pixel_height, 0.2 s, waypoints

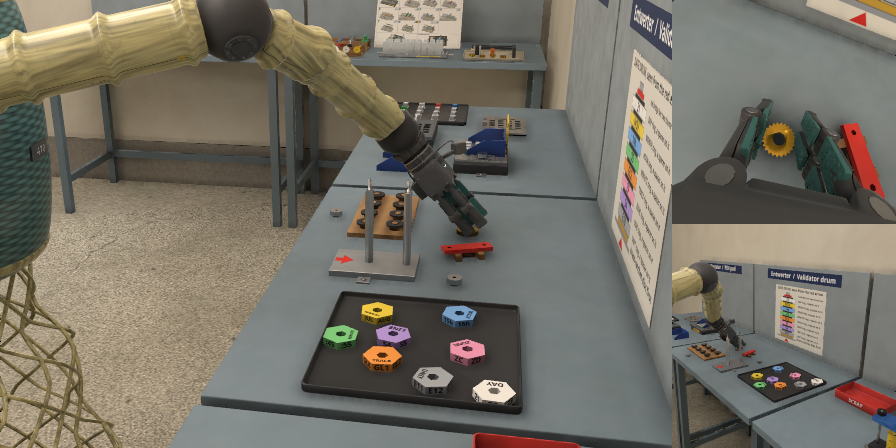R 267 558 1474, 66 74 -12, -18 0 -98, 40. Base. Camera 591, 0 36 93, 100 1 0

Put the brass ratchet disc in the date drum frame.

R463208059500498500490 B500500500
